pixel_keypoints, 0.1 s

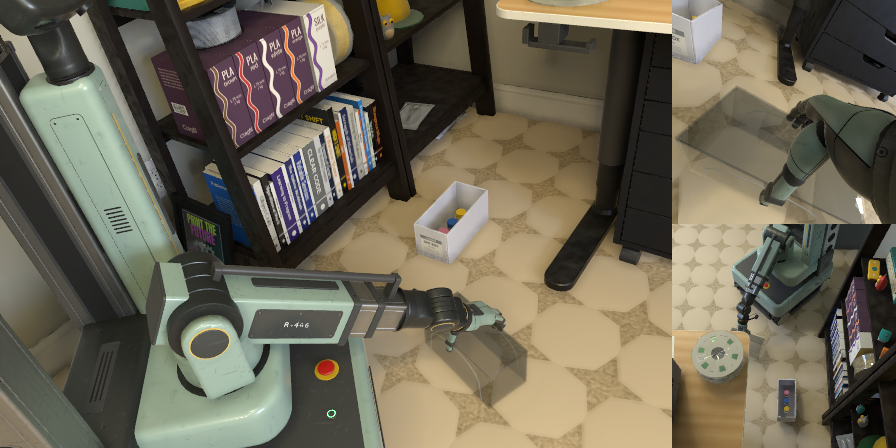R 305 250 1316, 10 69 71, 84 -44 31, 96, tips 15 -12 122, 21 111 120, 4 109 125, -12 110 119. Camera 1161, -17 -77 -62

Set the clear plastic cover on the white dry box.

R636615499614679500651644499t500511502i500496501m500488502r500499500
